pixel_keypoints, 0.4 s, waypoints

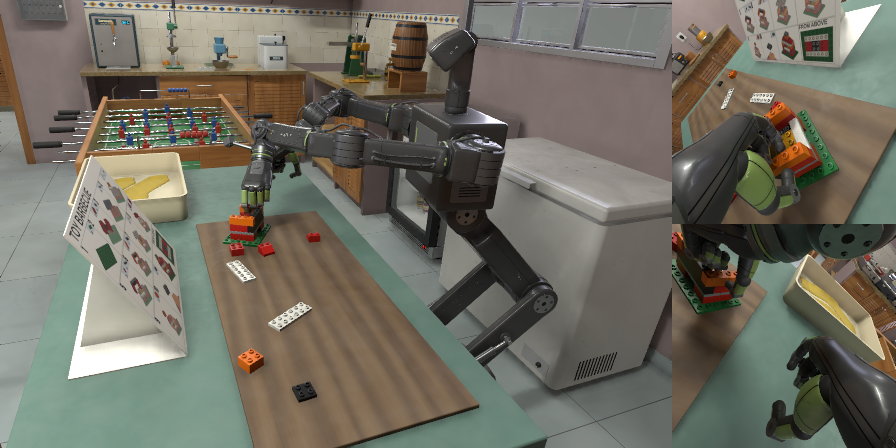R -167 -139 1470, -4 90 43, -96 8 -28, 27, tips 16 18 106, 17 76 108, 6 43 74, -10 40 66, -21 39 60. L -230 -35 1297, -4 91 41, 11 -40 91, 13, tips 18 -27 107, 20 -65 108, 6 -44 65, -10 -42 58, -22 -40 52. Base. Camera 581, 4 -91 -42

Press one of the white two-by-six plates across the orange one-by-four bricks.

R446377500t500499499m500500500r500500500l500500500 L415416499417475496415481502t500499500i499500500m500500508r500502507l501500506 B500500500
